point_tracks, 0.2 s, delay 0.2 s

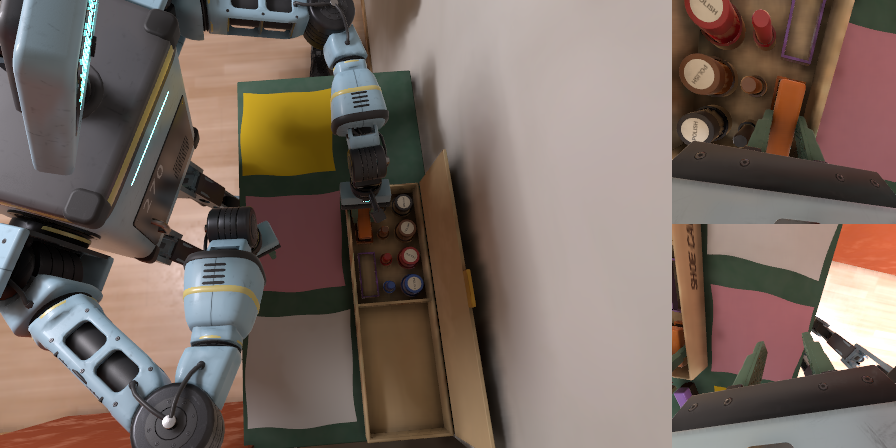R -165 78 894, 4 34 94, -88 46 -13, 50. L 68 -18 1031, 2 51 86, -100 7 -2, 31. Base. Camera 1039, 0 -27 -96
0: (244.6, 242.4, 0.781)
1: (272.7, 251.5, 0.899)
2: (243.4, 266.9, 0.889)
10: (364.3, 187.6, 0.928)
11: (352.3, 216.6, 1.030)
12: (372.8, 215.1, 1.031)
base: (0.000, 0.000, 0.000)

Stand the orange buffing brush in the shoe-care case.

10: (364.2, 188.0, 0.931)
11: (354.4, 216.8, 1.033)
12: (370.6, 215.6, 1.034)
